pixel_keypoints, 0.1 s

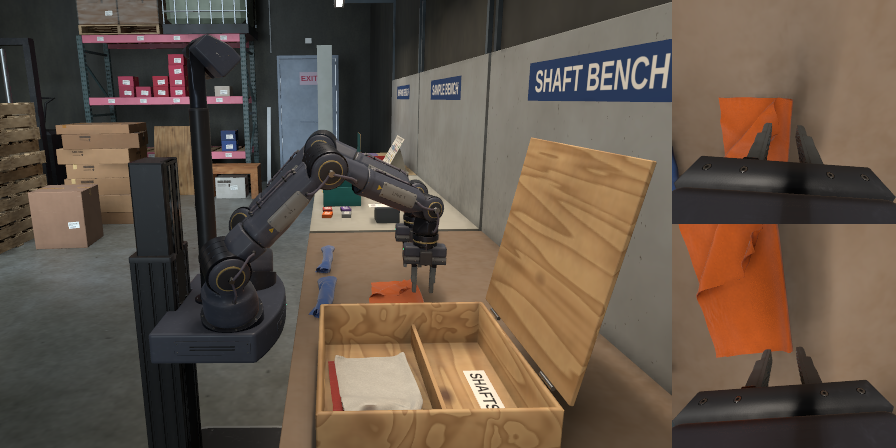R 235 173 1428, -1 97 24, 100 3 -6, 34. L 237 120 1633, -1 97 23, 100 2 -4, 34. Base. Camera 1374, -1 -97 -23

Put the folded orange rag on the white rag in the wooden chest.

R587532502577596501594596501 L576502501582558501568558501 B500500500
